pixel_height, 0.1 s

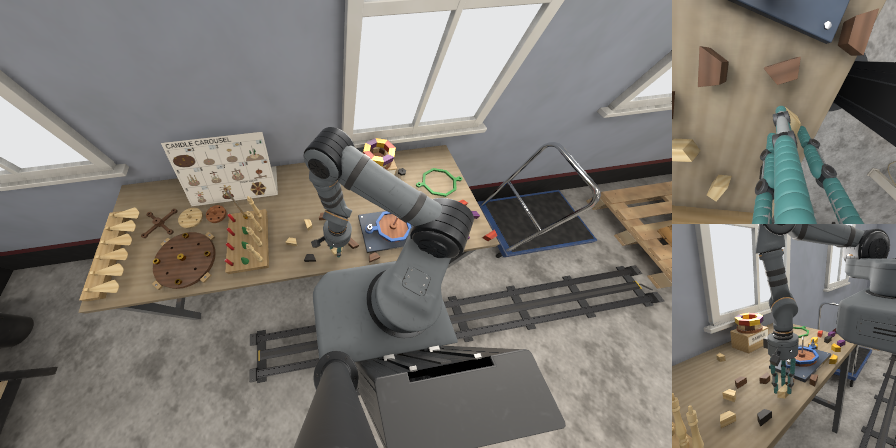R 6 892 345, 1 100 0, 95 -1 -33, 38. Base. Camera 941, 0 89 46, 100 0 0

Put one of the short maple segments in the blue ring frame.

R337242073500500500491 B500500500
